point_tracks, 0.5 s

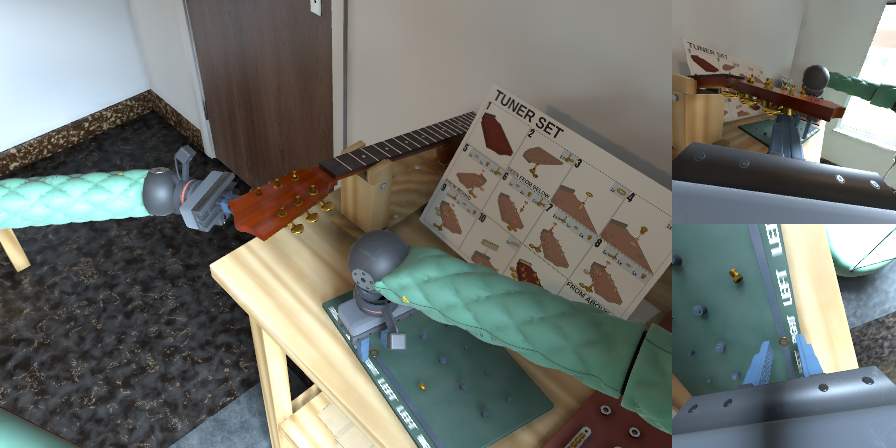R 63 199 1024, 1 71 71, -87 35 -34, 34. L -136 -27 1078, 90 16 -41, -41 65 -64, 0. Base. Camera 1719, -1 -70 -71
0: (376.2, 299.8, 0.939)
1: (387.5, 338.9, 1.033)
2: (359.3, 352.7, 1.015)
10: (198.6, 197.2, 1.127)
11: (252.7, 210.9, 1.071)
12: (258.4, 203.5, 1.084)
base: (0.000, 0.000, 0.000)

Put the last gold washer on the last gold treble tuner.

0: (376.2, 302.3, 0.945)
1: (385.2, 342.3, 1.037)
2: (361.9, 353.7, 1.022)
10: (198.7, 196.6, 1.125)
11: (252.6, 209.7, 1.069)
12: (258.3, 202.2, 1.081)
